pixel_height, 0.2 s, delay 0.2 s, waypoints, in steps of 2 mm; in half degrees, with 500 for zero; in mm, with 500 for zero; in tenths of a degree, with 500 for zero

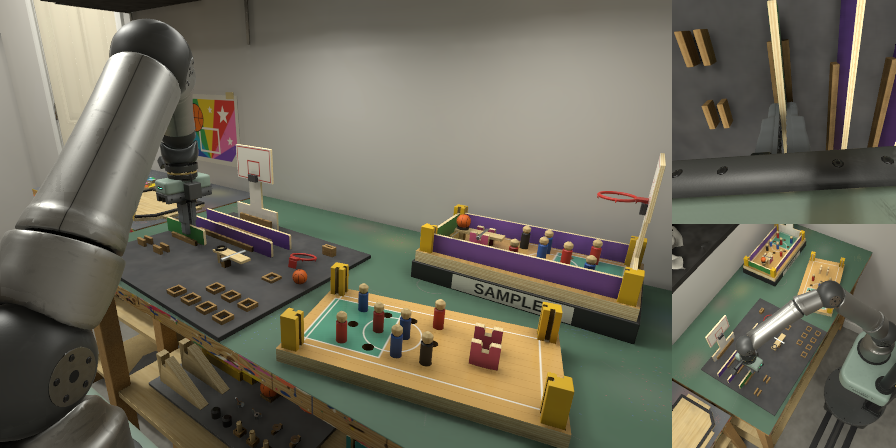R -340 327 899, 0 100 0, 63 0 78, 5. Base. Camera 1221, 0 33 94, 100 -1 0

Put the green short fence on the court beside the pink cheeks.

R190214463500501500496
